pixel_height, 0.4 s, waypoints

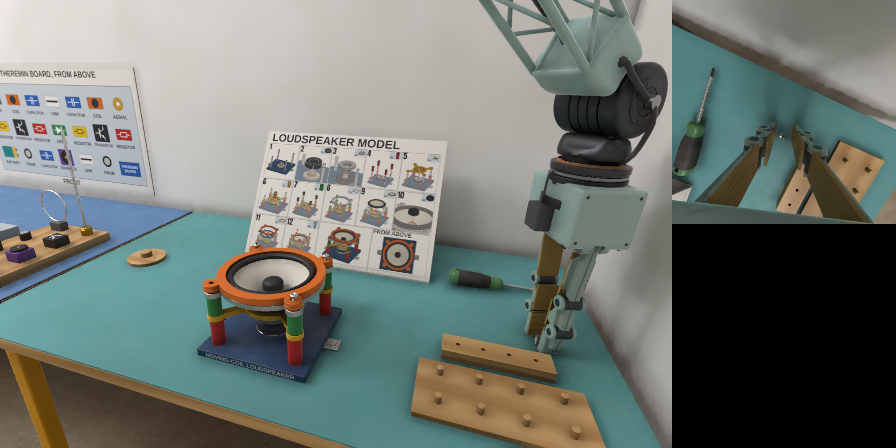R 331 351 470, 0 100 0, -3 0 -100, 31. Camera 375, 1 36 93, 100 -2 0

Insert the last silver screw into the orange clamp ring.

R546319042500491500492
